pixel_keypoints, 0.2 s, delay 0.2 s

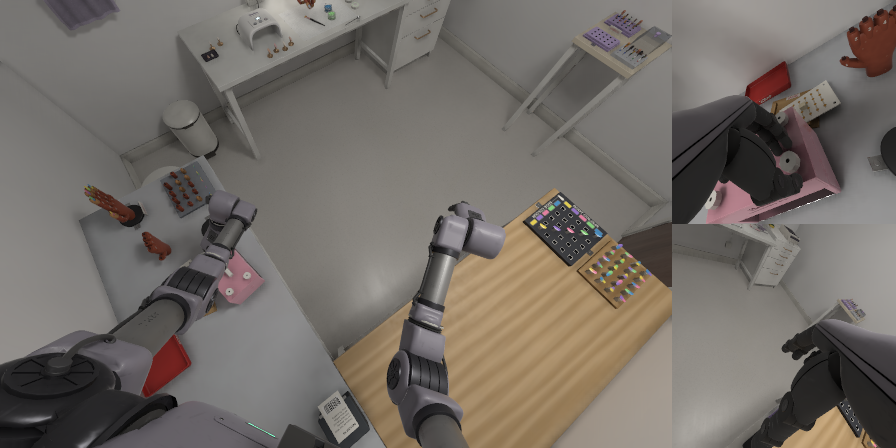R 337 7 788, 0 36 93, 38 -86 34, 96, tips 15 -12 123, 26 105 124, 5 106 125, -16 106 122, -40 102 103. L -411 82 952, 0 37 93, 60 -75 30, 32, tips 16 -22 124, 23 -70 125, 5 -69 125, -12 -42 60, -27 -39 54. Base. Camera 1052, 0 -36 -93

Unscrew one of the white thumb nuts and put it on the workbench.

R631477500 L369517500393531493375533508t499499500i500499500m500499500r500502505l500501505 B500500500
